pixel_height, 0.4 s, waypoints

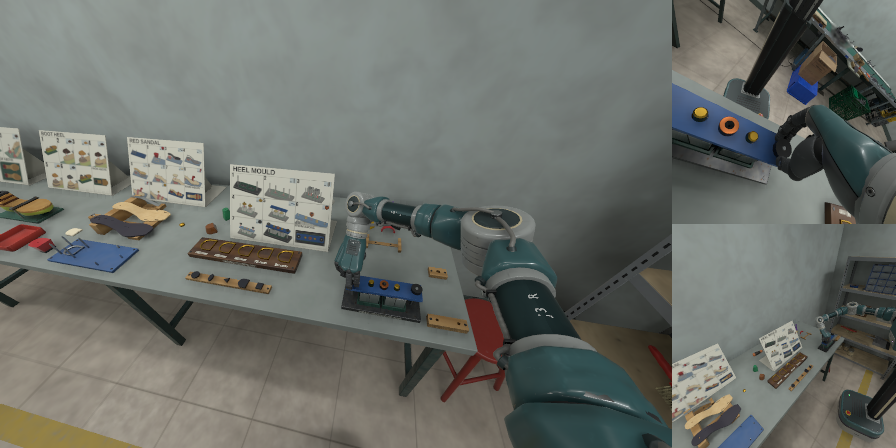R 55 565 396, 1 100 1, -32 1 -95, 21, tips 8 28 123, 25 60 125, 8 67 125, -10 40 59, -21 40 53. Base. Camera 668, 0 66 75, 100 0 0

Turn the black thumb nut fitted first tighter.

R353277103500531501485t516531487i496487494m497480491r499502497l500502498 B500500500
